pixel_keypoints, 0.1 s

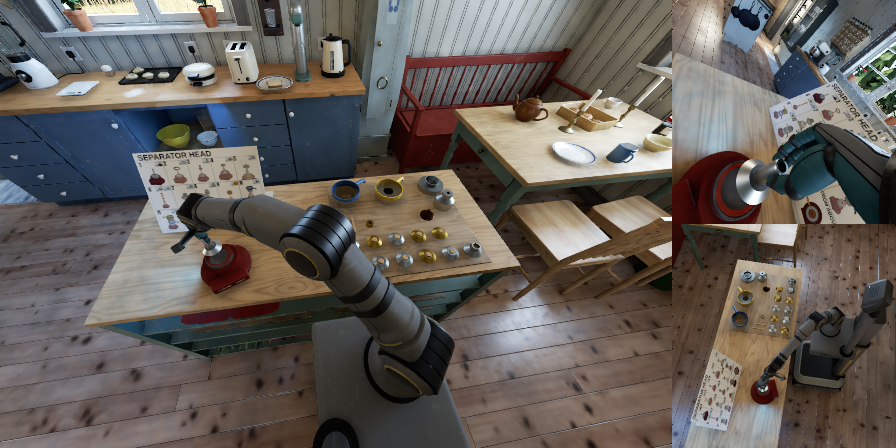R -387 42 659, -2 61 79, -77 -51 38, 13, tips 12 26 104, 20 52 105, 5 51 105. Base. Head -8 52. Camera 725, 0 -62 -79

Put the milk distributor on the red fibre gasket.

R356494551377533548373527540t502520493i498487495m500492496 B500500500
